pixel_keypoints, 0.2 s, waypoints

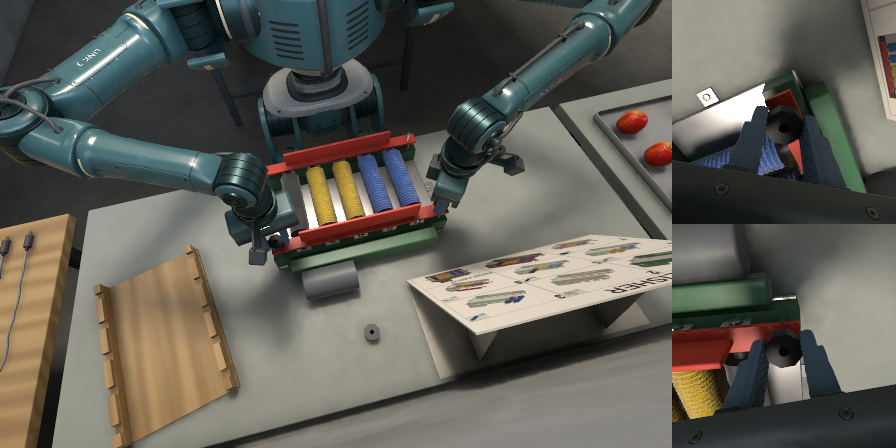R -119 34 631, 6 45 89, -93 34 -11, 29. L 215 -46 647, 7 46 89, -41 82 -39, 29. Base. Camera 1491, -7 -46 -89

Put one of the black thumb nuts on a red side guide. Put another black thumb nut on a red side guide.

R423479504448520501430530503 L621411503602476506607455499 B500499500
